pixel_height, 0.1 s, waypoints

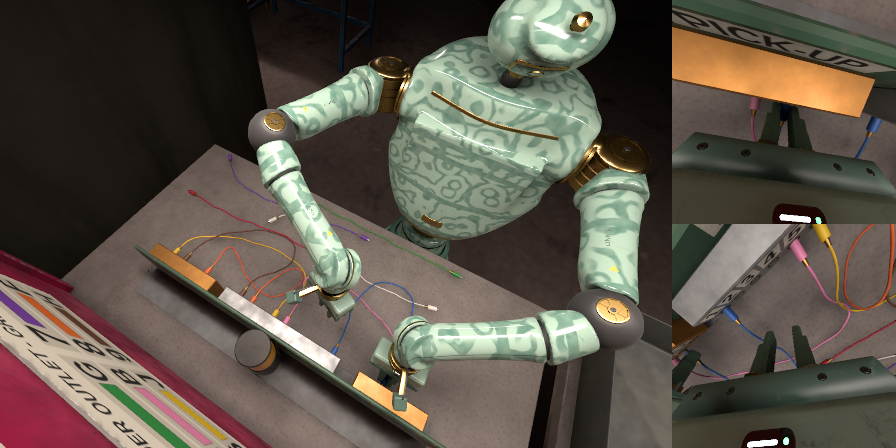R 6 733 212, -7 100 -7, -57 1 82, 24. L 145 783 61, -13 97 -21, -86 -1 51, 12. Base. Camera 842, 3 85 52, 100 -4 0

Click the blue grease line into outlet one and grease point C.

R326307108500500500500 L383383059496500502488 B500501500
